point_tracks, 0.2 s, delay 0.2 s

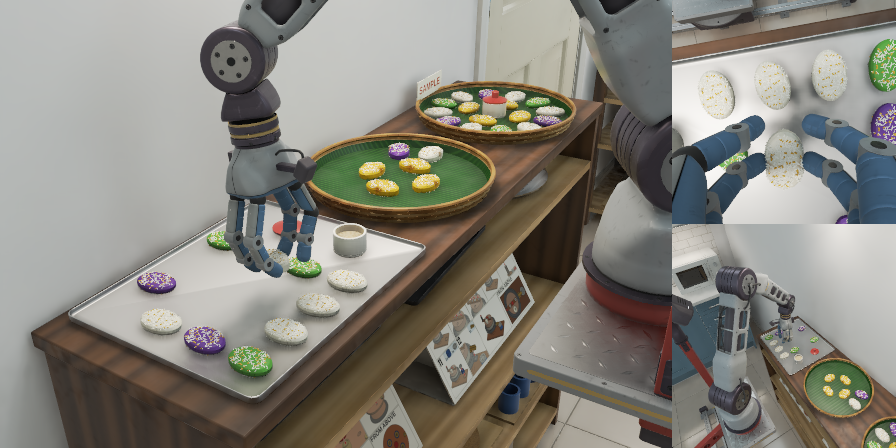R -72 40 955, 15 92 35, -67 36 -65, 30, tips 18 -23 147, 18 23 146, -18 23 147, -18 -23 147. Camera 544, -3 -89 -46
0: (260.4, 164.1, 0.913)
1: (292.1, 247.5, 0.971)
2: (263.3, 262.9, 0.939)
3: (0.018, -0.023, 0.147)
4: (0.018, 0.023, 0.146)
5: (-0.018, 0.023, 0.147)
6: (-0.018, -0.023, 0.147)

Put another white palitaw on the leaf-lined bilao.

0: (276.7, 139.0, 0.956)
1: (306.2, 220.9, 1.012)
2: (277.5, 234.0, 0.982)
4: (0.018, 0.024, 0.147)
5: (-0.018, 0.022, 0.146)
6: (-0.018, -0.021, 0.146)
